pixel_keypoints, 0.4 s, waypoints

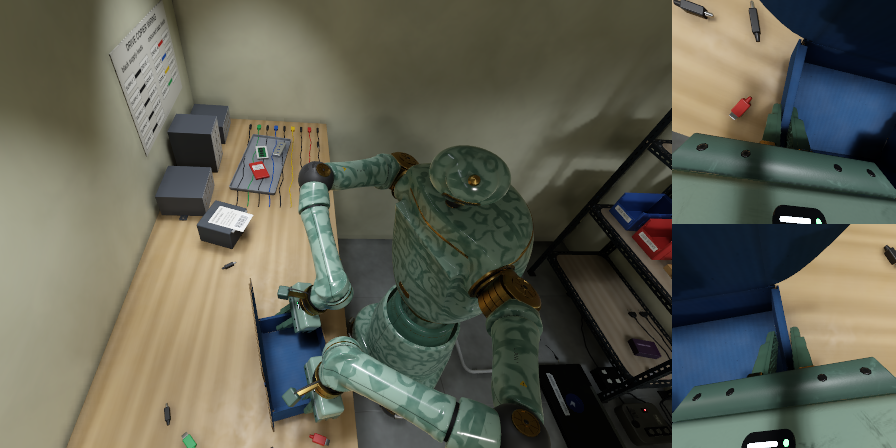R -142 251 879, -66 51 55, -25 -84 48, 19. L -60 396 748, -36 69 63, -27 -72 64, 9. Base. Camera 1714, 10 -68 -73

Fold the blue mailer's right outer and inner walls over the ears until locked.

R472625518445656523442639517 L490734499470758496472775502 B500500500
